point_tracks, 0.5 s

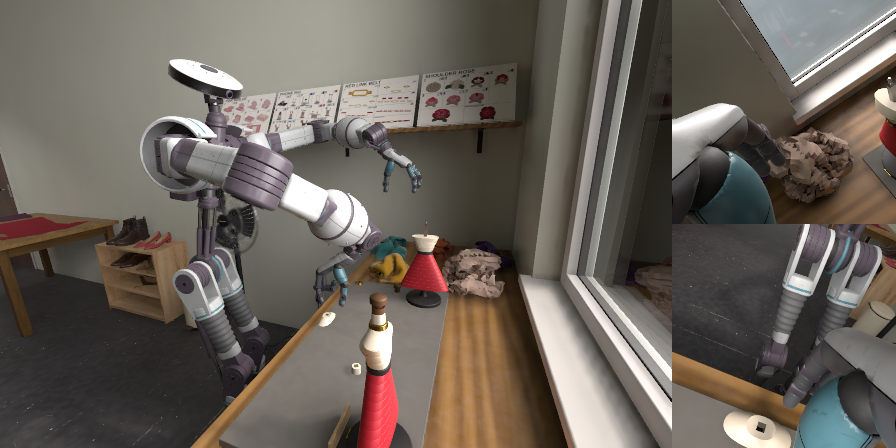R -15 252 1024, 3 100 6, -88 0 48, 34, tips 21 20 153, 22 96 155, 8 54 92. L 269 -150 1291, 4 97 24, -91 -7 42, 100, tips 21 2 154, 30 -118 155, 5 -118 155. Base. Camera 1378, -4 -97 -25
0: (329.4, 262.9, 1.017)
1: (337.7, 299.6, 1.011)
2: (323.4, 297.6, 1.037)
3: (0.021, 0.020, 0.153)
4: (0.022, 0.096, 0.155)
5: (0.008, 0.054, 0.092)
10: (399.3, 158.1, 1.262)
11: (385.2, 187.1, 1.316)
12: (413.5, 187.6, 1.266)
13: (0.021, 0.002, 0.154)
14: (0.030, -0.118, 0.155)
15: (0.005, -0.118, 0.155)
base: (0.000, 0.000, 0.000)

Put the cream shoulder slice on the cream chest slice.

0: (327.2, 269.2, 1.012)
1: (334.2, 306.1, 1.010)
2: (319.5, 303.7, 1.032)
3: (0.022, 0.020, 0.153)
4: (0.021, 0.096, 0.155)
5: (0.008, 0.054, 0.093)
10: (399.4, 158.2, 1.263)
11: (385.3, 187.2, 1.317)
12: (413.6, 187.6, 1.267)
